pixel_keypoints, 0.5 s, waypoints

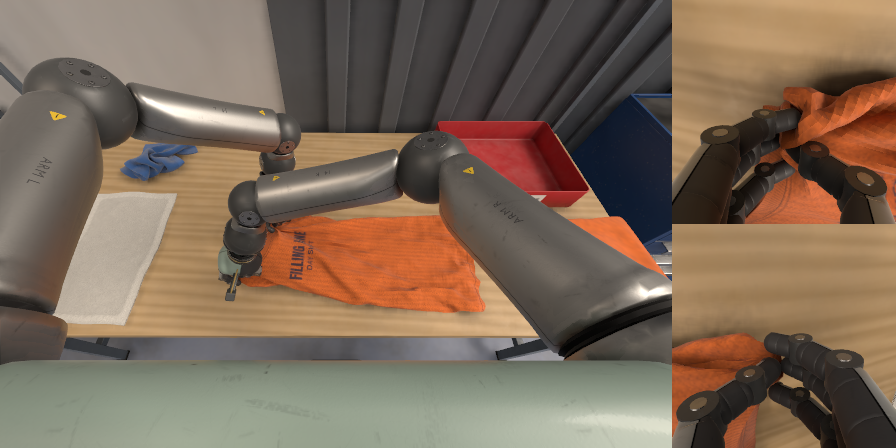R -248 124 689, -36 45 82, -93 -18 -31, 0, tips 0 -12 143, 23 -5 143, 0 5 147, -23 -7 143. L -183 -5 777, -24 56 79, 97 14 20, 1, tips 0 10 144, 23 3 143, 0 -9 148, -23 4 144. Base. Head 0 57. Camera 1521, 0 -54 -84

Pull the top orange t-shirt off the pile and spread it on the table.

R406547498406572498398571498t500510495i500500499m500491496r500499499 L439455498438497497433495500t500489494i500501500m500512495r500502499 B501519500
